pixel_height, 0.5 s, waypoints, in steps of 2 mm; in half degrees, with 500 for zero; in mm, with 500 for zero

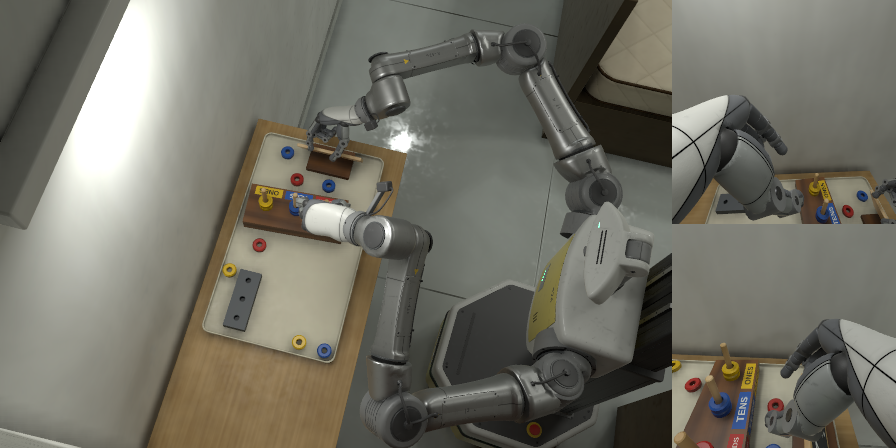R 2 1559 817, -28 83 -48, -88 -2 47, 27, tips 14 21 134, 16 81 136, 7 47 80, -11 44 71. L -3 1326 578, -8 81 58, 99 10 -1, 30, tips 13 -17 134, 16 -80 135, 7 -47 80, -11 -43 72. Camera 2517, 2 93 37, 100 -2 0

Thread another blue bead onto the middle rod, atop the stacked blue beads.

R353106496482515511499t500500500i500499500m500500500r500500500 L323189534481524502498t500497500i500499500m500500501r500500501
